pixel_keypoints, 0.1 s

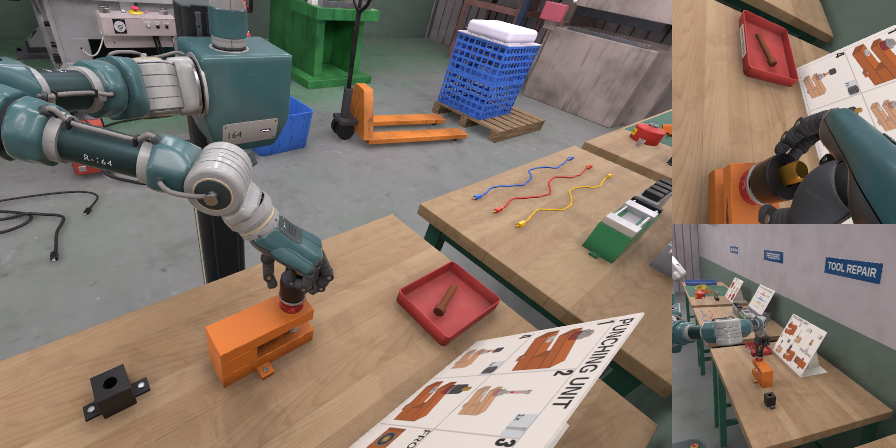R -70 96 584, -15 78 60, 99 8 15, 49, tips 14 14 124, 24 79 125, 6 79 126, -10 40 66, -22 39 59. Base. Camera 593, 14 -78 -61

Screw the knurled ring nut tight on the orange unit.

R463500502435594483477578519t500499500i500500500m500500500r500500500l500500499 B500500500
